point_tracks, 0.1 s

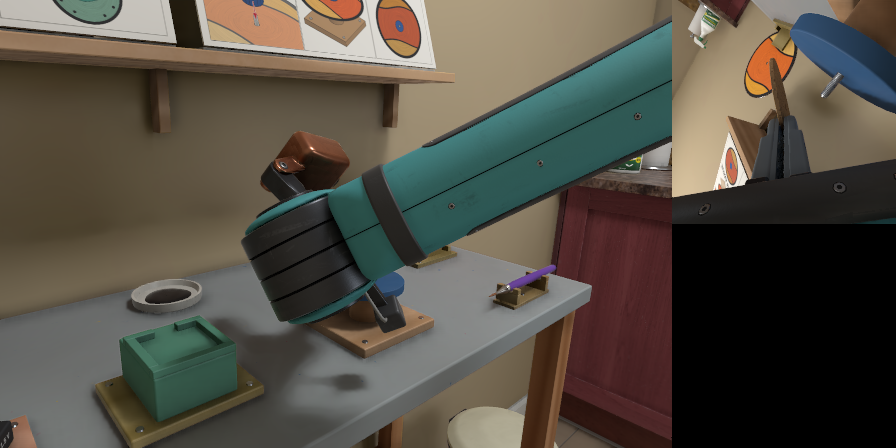R 45 -1 570, 29 -12 95, -66 69 29, 3. Camera 265, 2 -97 -25
0: (345.4, 236.0, 0.456)
1: (378.4, 215.2, 0.567)
2: (365.3, 228.3, 0.573)

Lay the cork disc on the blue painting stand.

0: (362.7, 248.5, 0.439)
1: (380.7, 220.4, 0.553)
2: (371.1, 234.1, 0.558)
